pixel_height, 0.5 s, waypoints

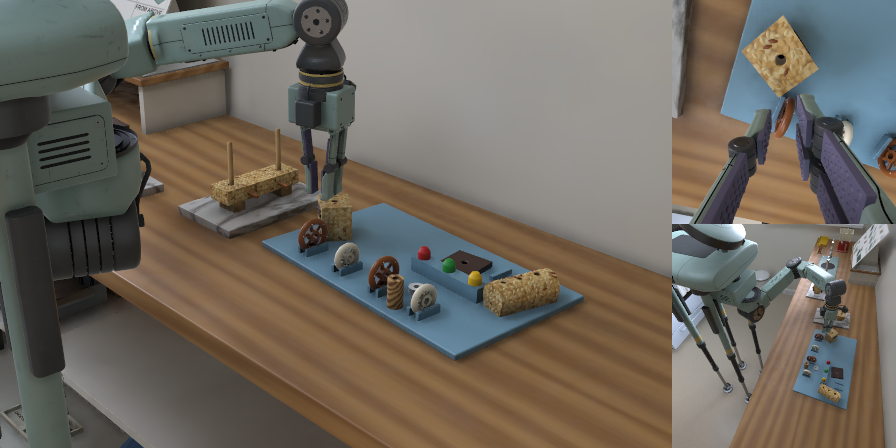R -19 521 1313, 0 100 0, 87 0 -50, 21. Base. Camera 632, 0 41 91, 100 -1 0

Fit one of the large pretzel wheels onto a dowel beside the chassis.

R313193103500538500500 B500500500
